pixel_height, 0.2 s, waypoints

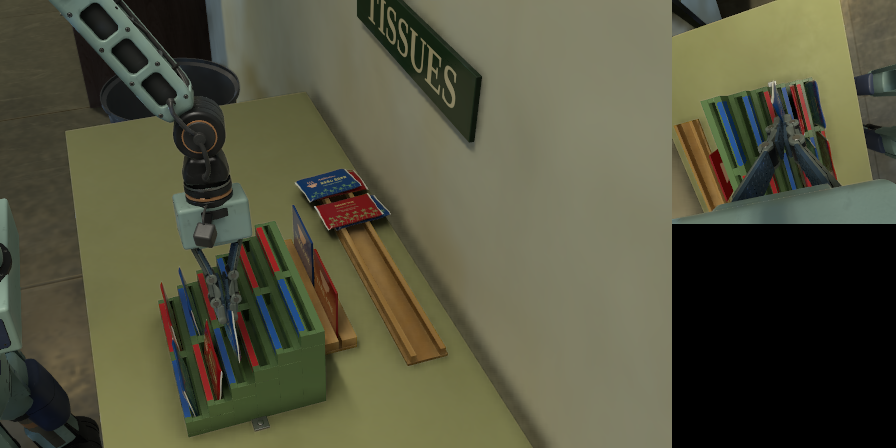R -164 799 835, 5 98 -16, -95 0 -31, 1. Base. Camera 971, 0 61 79, 100 1 0

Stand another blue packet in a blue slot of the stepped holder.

R225312162507500503499 B500500500
